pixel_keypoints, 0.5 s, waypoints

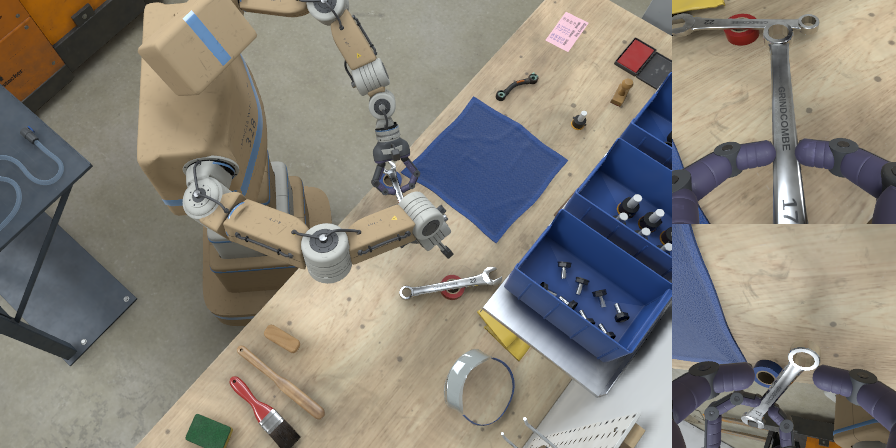R 204 5 1569, 4 -3 100, -76 65 5, 38, tips 0 -27 129, 0 27 131. L 162 -77 1645, 21 91 35, -97 24 -5, 12, tips 0 15 130, 0 -13 131. Camera 1609, -5 -37 -93

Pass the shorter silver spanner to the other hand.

R581492505580465502557473498t500500500i500500500 L553387500558455500566453500t500484490i500524483
